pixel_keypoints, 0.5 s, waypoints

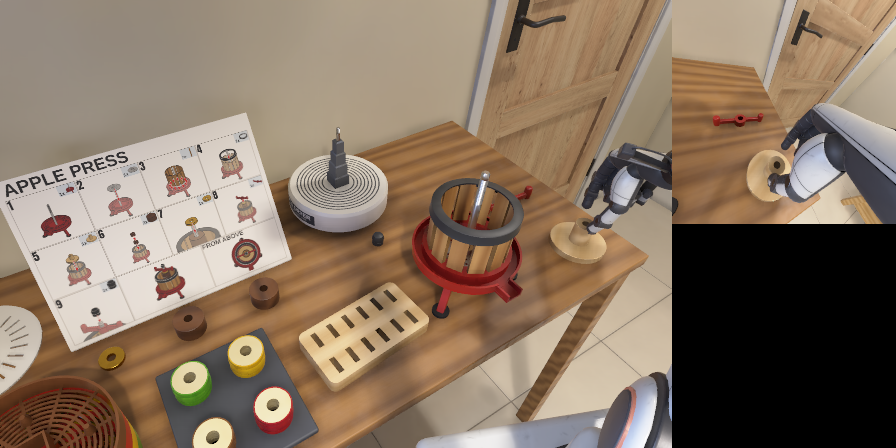R 507 -22 924, -21 68 71, 23 -67 71, 31, tips 21 30 177, 21 103 178, 9 62 105, -14 57 94, -30 56 85. Base. Camera 711, 0 -72 -69

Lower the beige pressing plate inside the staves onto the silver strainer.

R787432523750508524747486518t500500500i500500500m500500500r500500500l500500500
